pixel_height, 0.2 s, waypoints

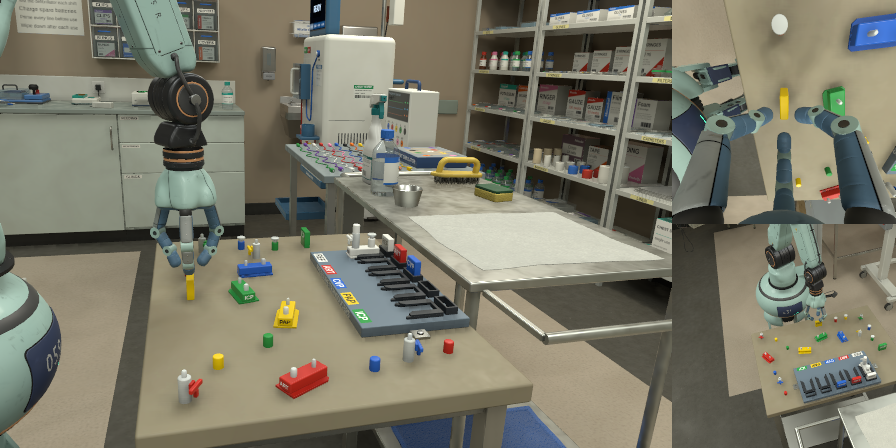R -222 309 825, 1 100 0, 96 -1 -29, 30, tips 0 -23 147, 20 11 146, -20 12 147. Base. Camera 374, 1 28 96, 100 -4 0

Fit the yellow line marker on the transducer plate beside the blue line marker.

R188265057500500500499i500500500m500500500 B500500500
